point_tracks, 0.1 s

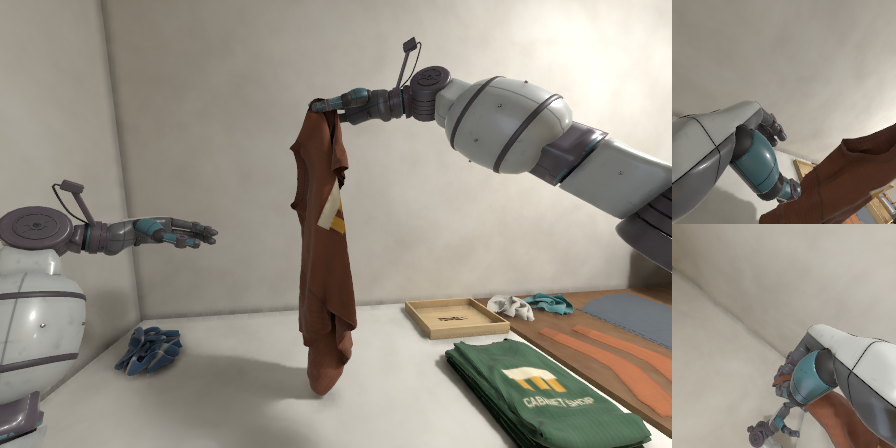R -42 -271 544, -92 23 -31, -35 -13 93, 0, tips 21 46 153, 31 61 155, 5 59 153. L -327 35 559, 96 24 17, 14 14 -98, 75, tips 21 -10 153, 30 -105 154, 6 -105 154. Base. Head -8 8. Camera 565, 0 -99 -14
0: (362.2, 104.8, 0.582)
1: (318.2, 106.7, 0.535)
2: (315.9, 109.5, 0.554)
3: (0.021, 0.046, 0.153)
4: (0.031, 0.061, 0.155)
5: (0.005, 0.059, 0.153)
10: (145.9, 226.0, 0.539)
11: (190.7, 241.8, 0.513)
12: (208.0, 234.0, 0.606)
13: (0.021, -0.010, 0.153)
14: (0.030, -0.105, 0.154)
15: (0.006, -0.105, 0.154)
base: (0.000, 0.000, 0.000)
head: (-0.138, 0.138)

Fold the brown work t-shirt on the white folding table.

0: (362.1, 103.1, 0.580)
1: (319.6, 103.6, 0.526)
2: (316.5, 106.5, 0.544)
3: (0.026, 0.082, 0.137)
4: (0.028, 0.037, 0.143)
5: (0.007, 0.049, 0.148)
10: (145.8, 225.7, 0.539)
11: (190.7, 241.6, 0.512)
12: (208.0, 233.8, 0.605)
14: (0.029, -0.105, 0.154)
head: (-0.137, 0.138)
